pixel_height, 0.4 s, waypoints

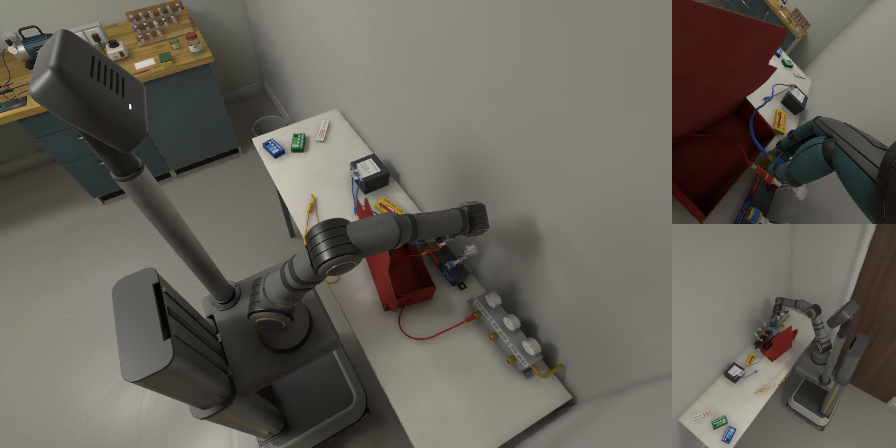R 212 802 510, 3 100 -9, -31 9 95, 8, tips 13 29 104, 21 48 106, 6 50 105. Base. Camera 1042, -5 82 58, 100 6 0

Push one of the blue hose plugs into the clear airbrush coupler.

R425266129499485500492t502515495i498492497m499493497
